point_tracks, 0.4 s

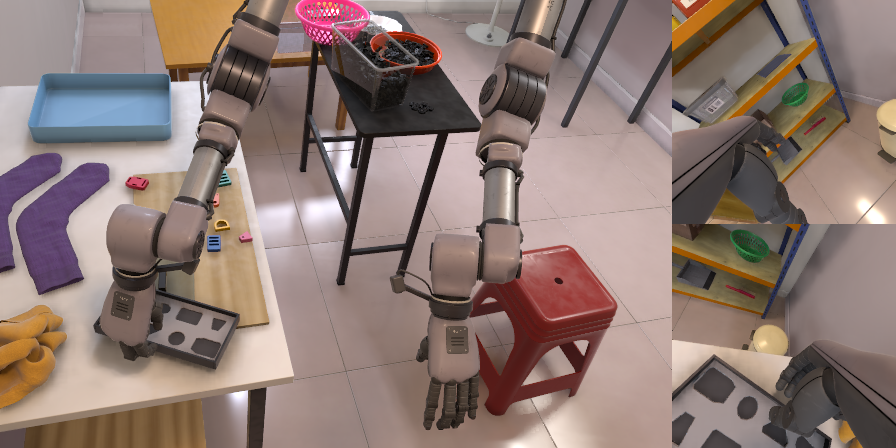R -310 188 978, -2 42 91, -28 87 -41, 20, tips 15 29 125, 22 65 125, 5 64 125, -11 40 66, -27 37 59. L 148 264 928, -12 71 69, -8 -70 71, 96, tips 15 12 123, 26 -105 124, 5 -106 125, -16 -106 122, -40 -102 103. Base. Camera 916, 12 -71 -69
0: (130.0, 314.6, 0.869)
1: (156.5, 322.9, 0.986)
2: (146.8, 345.5, 0.970)
3: (0.015, 0.029, 0.125)
4: (0.022, 0.065, 0.125)
5: (0.005, 0.064, 0.125)
6: (-0.011, 0.040, 0.066)
7: (-0.027, 0.037, 0.059)
10: (445.9, 344.8, 0.845)
11: (420.4, 355.9, 0.969)
12: (434.3, 421.2, 0.887)
13: (0.015, 0.012, 0.123)
14: (0.026, -0.105, 0.124)
15: (0.005, -0.106, 0.125)
16: (-0.016, -0.106, 0.122)
17: (-0.040, -0.102, 0.103)
base: (0.000, 0.000, 0.000)

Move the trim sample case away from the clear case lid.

0: (128.6, 314.5, 0.869)
1: (155.3, 322.9, 0.986)
2: (145.5, 345.5, 0.969)
7: (-0.027, 0.038, 0.060)
10: (446.0, 344.9, 0.845)
11: (420.4, 356.0, 0.969)
12: (434.4, 421.3, 0.887)
